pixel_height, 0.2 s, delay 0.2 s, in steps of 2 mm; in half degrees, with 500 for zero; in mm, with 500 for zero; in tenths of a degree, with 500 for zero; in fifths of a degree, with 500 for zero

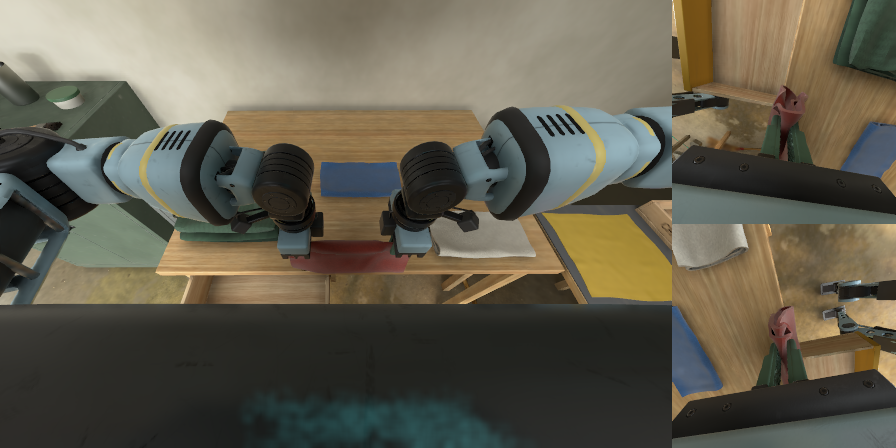R 124 421 215, 1 100 5, 0 5 -100, 10. L -67 423 213, -1 100 4, 0 -4 100, 11. Base. Head 0 57. Camera 1353, 0 84 54, 100 0 0

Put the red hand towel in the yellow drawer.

R363260463495500500490 L269261462494500501489 B500500500
